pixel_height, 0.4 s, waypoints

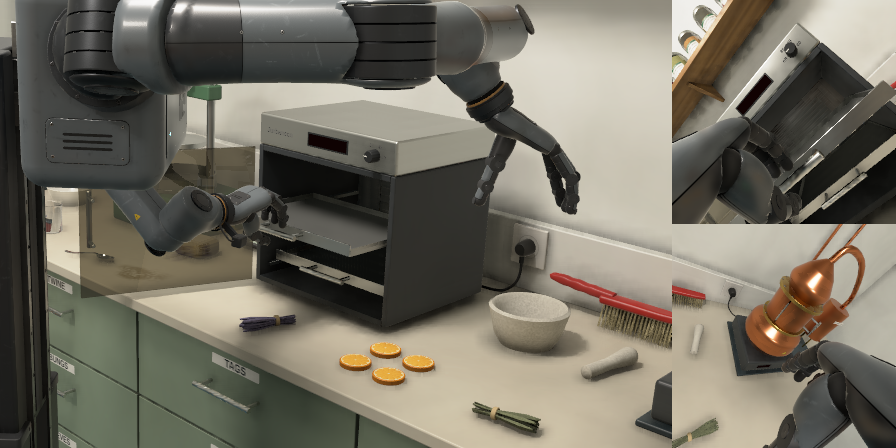R 276 334 1343, 0 100 0, 100 0 3, 96, tips 17 -13 122, 29 106 123, 6 107 125, -18 107 121. L -95 520 1757, 32 73 60, -49 67 -55, 27, tips 17 -28 123, 26 -70 125, 6 -73 125, -15 -70 121. Camera 704, 1 27 96, 100 -5 0

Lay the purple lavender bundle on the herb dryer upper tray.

R522198370 L263229193492488499537t500521500i501484500m500485500r499483500
